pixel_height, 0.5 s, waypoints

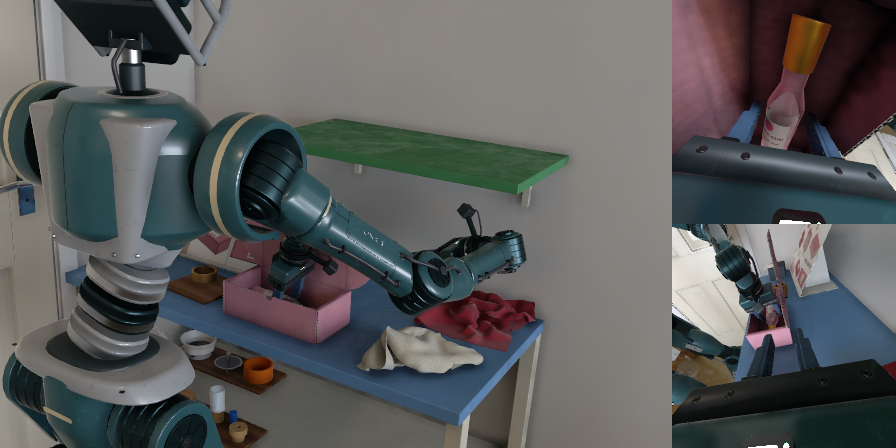R 181 537 1426, -79 33 52, 54 -1 84, 28. L -80 685 1519, -13 96 25, -54 14 -83, 62. Base. Camera 726, 1 31 95, 100 -5 0

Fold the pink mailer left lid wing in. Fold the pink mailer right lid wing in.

R411259189 L270269110486501482466
